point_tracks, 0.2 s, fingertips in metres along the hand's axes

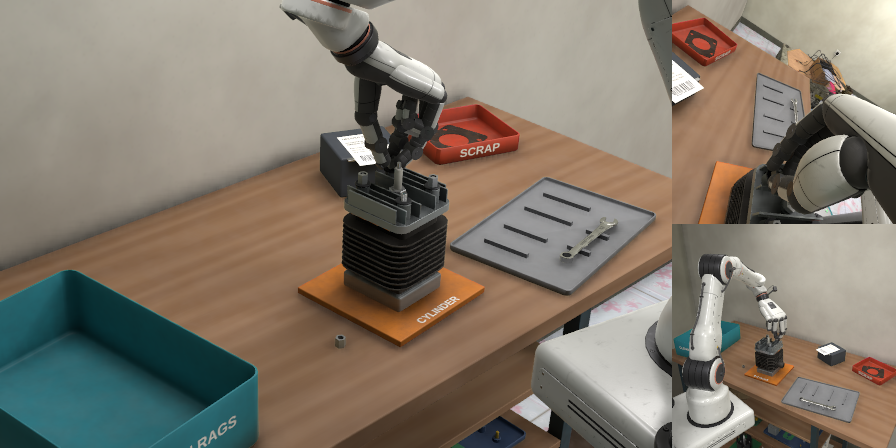R 79 -100 1601, -3 87 49, 88 -21 43, 0, tips 22 55 176, 34 77 178, 9 76 178, -14 61 80, -31 59 73. Base. Camera 904, 2 -87 -49
0: (395.1, 74.5, 1.542)
1: (383.8, 154.3, 1.597)
2: (396.1, 151.7, 1.605)
3 thumb: (0.022, 0.055, 0.176)
4 index: (0.034, 0.077, 0.178)
5 middle: (0.009, 0.076, 0.178)
6 ring: (-0.014, 0.061, 0.080)
7 little: (-0.031, 0.059, 0.073)
base: (0.000, 0.000, 0.000)

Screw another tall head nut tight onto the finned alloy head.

0: (395.1, 74.7, 1.544)
1: (383.1, 153.3, 1.602)
2: (397.0, 153.3, 1.603)
3 thumb: (0.023, 0.063, 0.173)
4 index: (0.033, 0.071, 0.176)
5 middle: (0.009, 0.072, 0.176)
7 little: (-0.030, 0.059, 0.073)
